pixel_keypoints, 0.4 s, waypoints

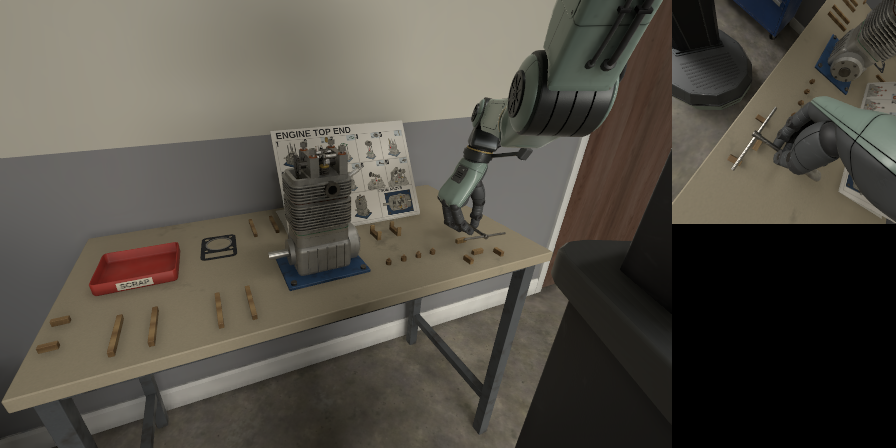R 338 1 862, 40 73 56, -86 51 -6, 2, tips 20 46 149, 31 68 150, 8 68 150, -14 52 68. Base. Camera 1218, -1 -90 -45

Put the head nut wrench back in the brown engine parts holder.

R622466517634517516630522516t502517494i498492497m499492496r500499501 B500500500
